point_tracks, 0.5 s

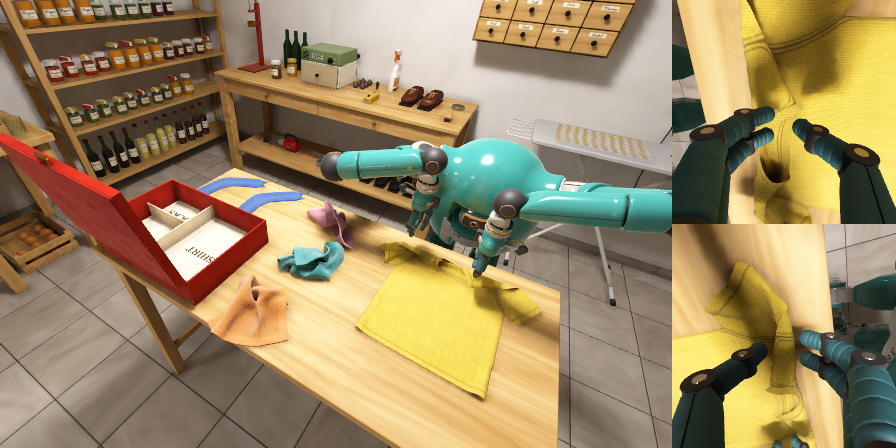R 250 14 987, -4 77 63, 65 -46 60, 30, tips 0 -24 146, 12 23 146, -12 23 146. L 404 130 898, -3 76 65, -53 54 -65, 17, tips 0 17 145, 12 -17 147, -12 -17 146. Base. Camera 714, 5 -78 -63
0: (423.3, 195.7, 0.911)
1: (410.8, 231.3, 0.972)
2: (418.9, 223.8, 1.002)
3: (0.000, -0.024, 0.146)
4: (0.012, 0.023, 0.146)
5: (-0.012, 0.023, 0.146)
10: (491.8, 238.0, 0.819)
11: (475.4, 272.7, 0.886)
12: (478.5, 264.5, 0.909)
13: (0.000, 0.017, 0.145)
14: (0.012, -0.017, 0.147)
15: (-0.012, -0.017, 0.146)
base: (0.000, 0.000, 0.000)

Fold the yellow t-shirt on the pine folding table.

0: (423.3, 195.7, 0.911)
1: (410.9, 231.3, 0.972)
2: (418.9, 223.8, 1.002)
10: (473.6, 248.4, 0.844)
11: (459.0, 281.2, 0.912)
12: (462.4, 272.2, 0.937)
13: (0.000, 0.019, 0.145)
14: (0.012, -0.018, 0.147)
15: (-0.012, -0.017, 0.147)
